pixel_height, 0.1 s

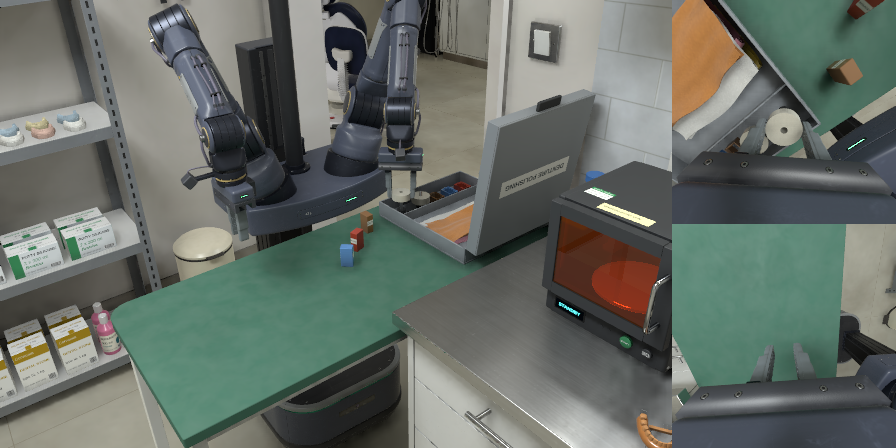R -248 644 1162, 0 100 0, -54 0 84, 27. L 127 729 1480, 0 100 0, -98 0 19, 49. Base. Camera 804, -3 48 88, 100 6 0

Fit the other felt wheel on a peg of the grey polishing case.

R239231160 L400193071500500500495
